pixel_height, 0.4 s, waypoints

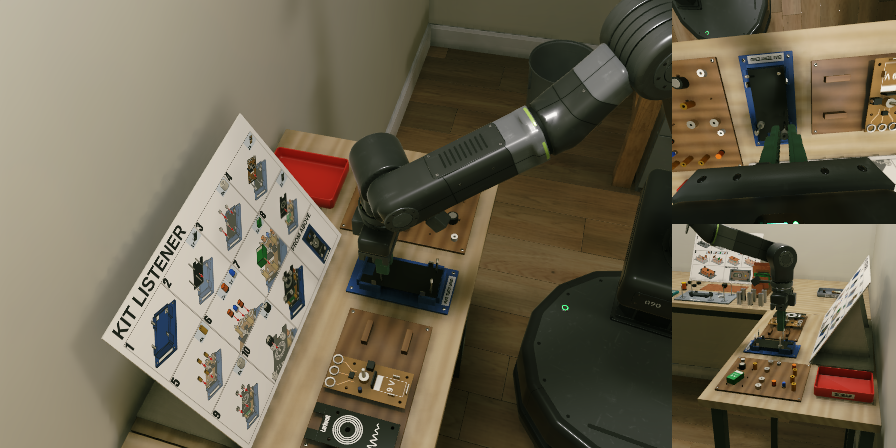R 9 922 657, 0 100 0, -31 0 -95, 11. Camera 995, -6 78 63, 100 8 0

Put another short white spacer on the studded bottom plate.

R384271045500500500489
